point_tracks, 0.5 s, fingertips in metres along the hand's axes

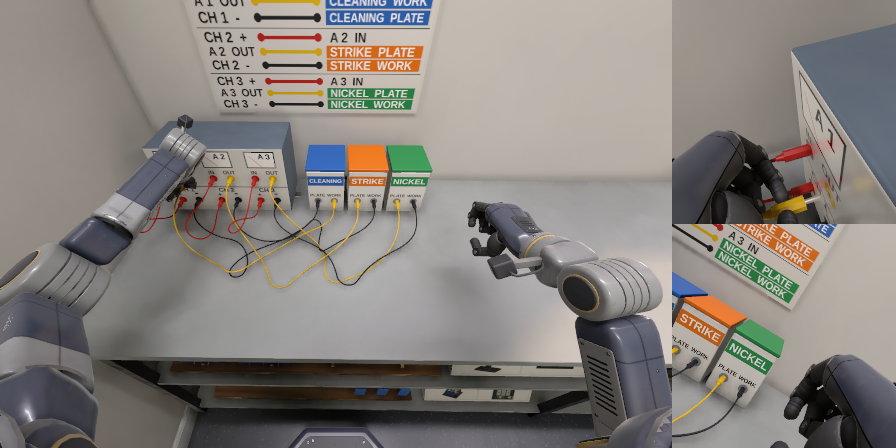R 273 20 541, -15 26 95, 0 -96 27, 10, tips 18 29 106, 17 65 108, 6 43 74, -10 40 66, -22 40 59. L -422 -97 743, 1 29 96, 100 -6 1, 1, tips 19 -34 107, 19 -56 108, 7 -44 65, -10 -42 58, -21 -41 53. Base. Head 0 46. Camera 582, 0 -70 -72
0: (517.2, 216.0, 0.427)
1: (470.7, 240.2, 0.537)
2: (468.8, 225.8, 0.545)
3 thumb: (0.018, 0.029, 0.106)
4 index: (0.017, 0.065, 0.108)
5 middle: (0.006, 0.043, 0.074)
6 ring: (-0.010, 0.040, 0.066)
7 little: (-0.022, 0.040, 0.059)
10: (155.3, 167.0, 0.628)
11: (187.2, 187.9, 0.743)
12: (179.7, 188.3, 0.743)
13 thumb: (0.019, -0.034, 0.107)
14 index: (0.019, -0.056, 0.108)
15 middle: (0.007, -0.044, 0.065)
16 ring: (-0.010, -0.042, 0.058)
17 little: (-0.021, -0.041, 0.053)
base: (0.000, 0.000, 0.000)
head: (-0.001, 0.799)

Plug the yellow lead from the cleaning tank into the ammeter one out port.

0: (517.0, 215.9, 0.427)
1: (470.6, 240.3, 0.537)
2: (468.6, 225.7, 0.545)
5 middle: (0.006, 0.044, 0.073)
6 ring: (-0.010, 0.041, 0.066)
7 little: (-0.021, 0.040, 0.059)
10: (155.2, 164.8, 0.630)
11: (187.2, 187.1, 0.744)
12: (180.1, 187.3, 0.744)
13 thumb: (0.019, -0.038, 0.105)
14 index: (0.020, -0.053, 0.107)
15 middle: (0.007, -0.044, 0.066)
16 ring: (-0.010, -0.042, 0.059)
17 little: (-0.021, -0.040, 0.053)
head: (-0.001, 0.801)
